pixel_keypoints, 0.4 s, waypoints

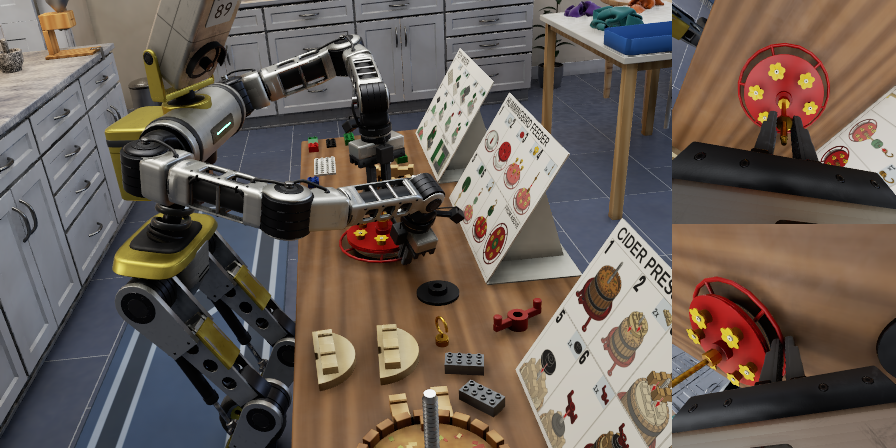R 148 69 1422, -10 61 78, 39 75 -54, 6. L 97 -74 1456, 10 89 45, 89 -28 36, 20. Base. Camera 1506, -10 -89 -44

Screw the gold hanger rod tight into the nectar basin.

R578495500565541499569552501 L539373500554445502532454498
